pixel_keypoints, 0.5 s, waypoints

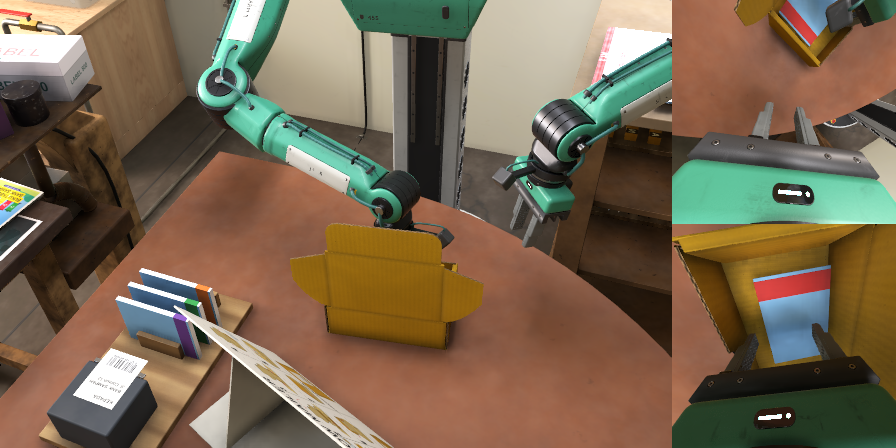R 107 124 1295, 5 82 58, -22 57 -79, 80. L 313 12 1167, -10 72 69, -30 -68 67, 32. Base. Camera 1011, -7 -74 -67

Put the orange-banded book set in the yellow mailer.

R514453465519524455513552480 L708428500678493500693526500 B500500500
